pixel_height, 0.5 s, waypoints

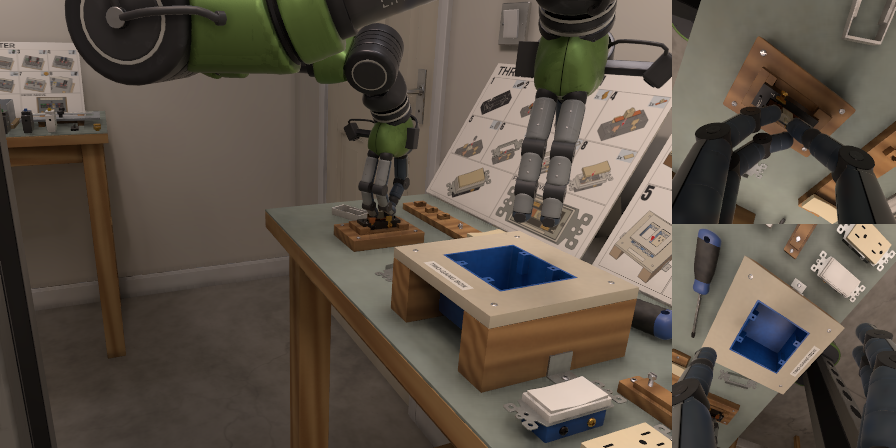R 207 133 514, -1 100 0, -48 -1 -88, 126, tips 0 -75 146, 12 74 147, -12 74 147. L 82 258 847, -7 100 -7, 62 10 78, 0, tips 0 11 145, 12 -11 147, -12 2 139. Base. Camera 310, 1 32 95, 100 -2 0

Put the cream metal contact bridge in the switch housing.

R549188178500499500500i500500500 L382210050504500490500t500496499i500505498m500500500 B500500500
